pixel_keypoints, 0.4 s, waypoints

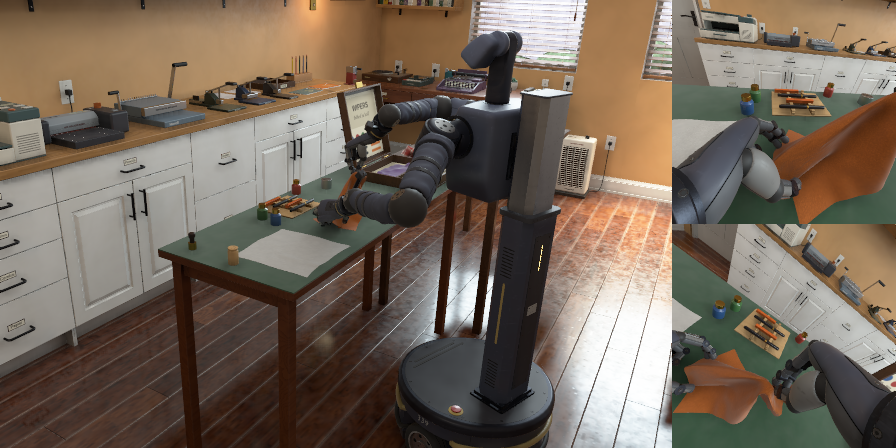R 61 -180 2017, -6 95 31, -86 -21 47, 0, tips 14 37 124, 24 47 125, 5 49 124, -10 43 56, -22 42 51. L -6 -18 1952, 15 44 89, 94 22 -27, 55, tips 15 -12 124, 24 -82 125, 6 -82 125, -10 -40 66, -22 -39 59. Base. Camera 1510, 3 -93 -37

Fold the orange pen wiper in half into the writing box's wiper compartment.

R520366500t505528488i494486493m499490494r500500500l500500500 L491464500506493501488487499t500494500i500506500m500506500r500500500l500500500 B500500500
